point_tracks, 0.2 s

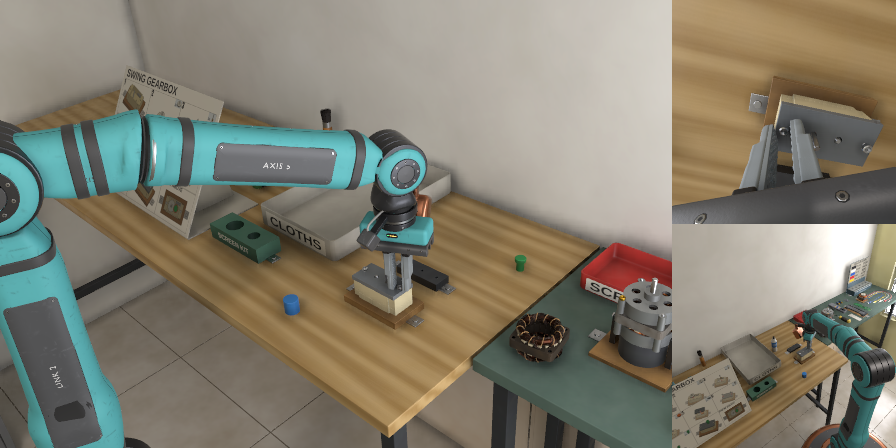R 107 97 1157, 9 85 52, -93 -11 35, 14. Camera 762, -9 -85 -52
0: (395.0, 219.8, 1.095)
1: (408.2, 282.0, 1.151)
2: (388.6, 279.2, 1.163)

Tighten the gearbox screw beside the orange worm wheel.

0: (394.9, 220.1, 1.095)
1: (408.5, 280.5, 1.155)
2: (388.1, 281.4, 1.158)
